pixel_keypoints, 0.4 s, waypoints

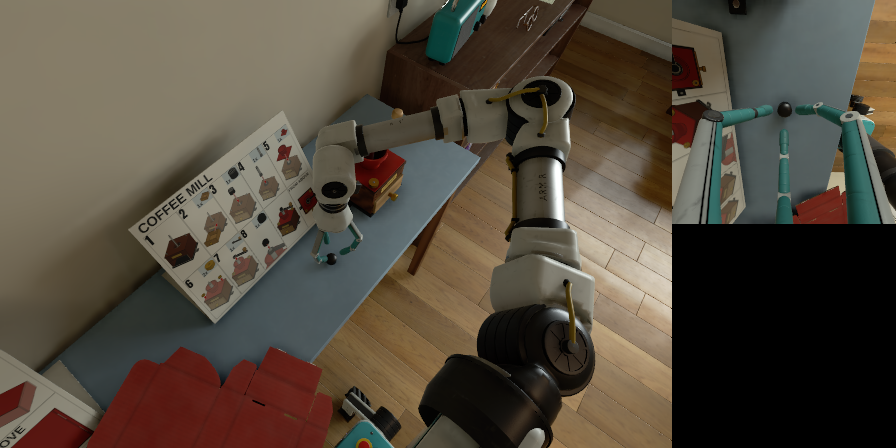R -11 63 979, -3 53 85, 39 79 -48, 39, tips 0 -26 199, 22 13 199, -22 13 199. Base. Camera 919, 3 -53 -85

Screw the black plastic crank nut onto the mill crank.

R495513534491536528499561533t500501500i499499500m501500500 B500500500
